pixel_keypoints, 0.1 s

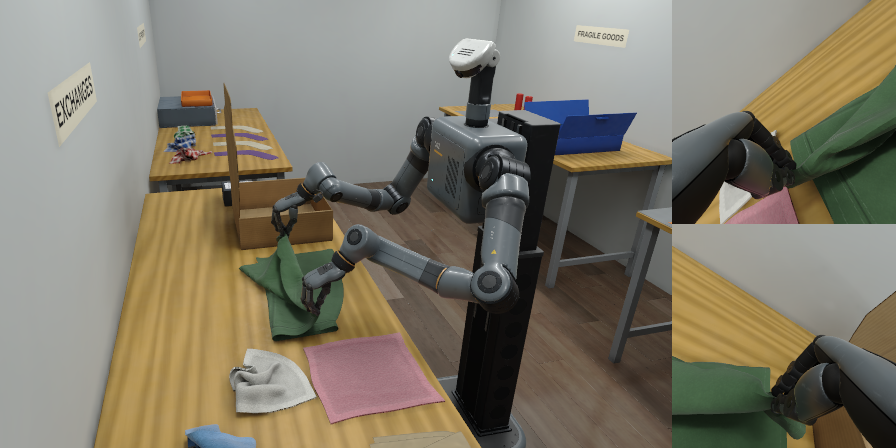R -170 23 1669, -10 91 39, -99 -9 -4, 0, tips 16 36 124, 24 51 125, 6 53 126, -13 48 120. L -55 217 1372, -8 92 39, 96 -3 28, 0, tips 16 -41 123, 24 -54 126, 6 -54 126, -13 -48 121. Base. Camera 860, 1 -91 -41

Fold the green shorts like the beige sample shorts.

R461461514459511514453510513t506538481i498477489m500487493r500500500 L485563508484622507477622506t506467482i498524489m500513493r500500500 B500500500
